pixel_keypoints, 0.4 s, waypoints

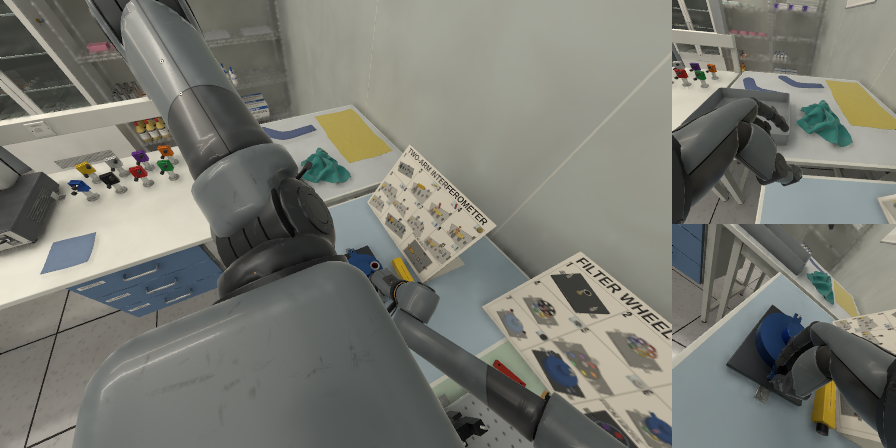R 131 220 714, -1 61 79, -38 -73 57, 12, tips 17 32 123, 25 61 124, 6 61 124, -13 40 64. L -111 -139 779, 46 11 88, 69 58 -43, 37, tips 17 -9 124, 27 -83 125, 6 -44 75, -13 -40 66. Base. Head 66 53. Camera 759, 0 -61 -80

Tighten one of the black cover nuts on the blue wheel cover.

R546577500539605505540597496t502520493i499489497m500489496r500500495 L444424498474446495461432501t500500500i500499500m500500500r500499499 B500500500
